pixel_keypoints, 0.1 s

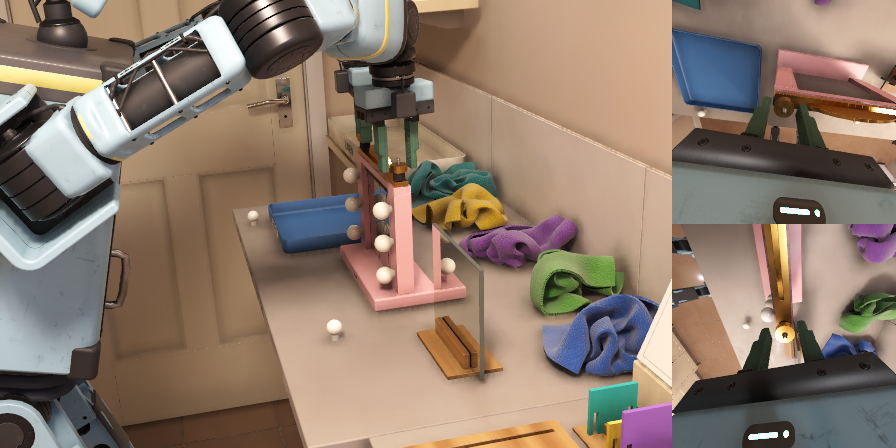R 95 -96 1287, 8 94 33, 94 -18 30, 36. L 50 -162 1486, 6 94 33, 14 32 -94, 36. Base. Camera 586, -6 -94 -33

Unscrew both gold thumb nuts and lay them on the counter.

R556290500553406506566404494 L523261499526364511527360489 B500500500
